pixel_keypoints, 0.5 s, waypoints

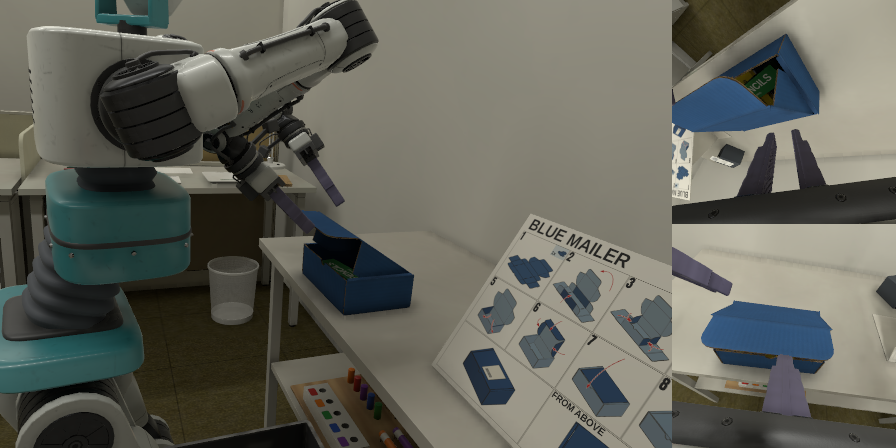R -60 3 1038, 60 65 47, 38 28 -88, 0. L 5 -57 1200, 56 83 -1, 2 0 100, 24. Base. Camera 447, 8 -96 -27

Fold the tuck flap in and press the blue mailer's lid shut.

R431440500468499500471503500 L509414488526493494521477432 B500500500
